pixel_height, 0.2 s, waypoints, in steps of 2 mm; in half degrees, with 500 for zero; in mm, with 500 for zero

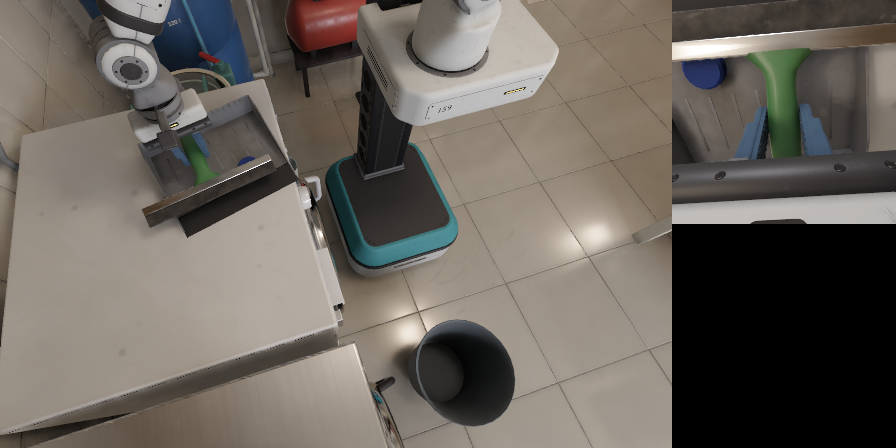R -279 523 384, 0 100 1, -87 0 -49, 29. Camera 1436, -2 91 41, 100 2 0

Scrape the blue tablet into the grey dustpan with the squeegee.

R191148457500500500471
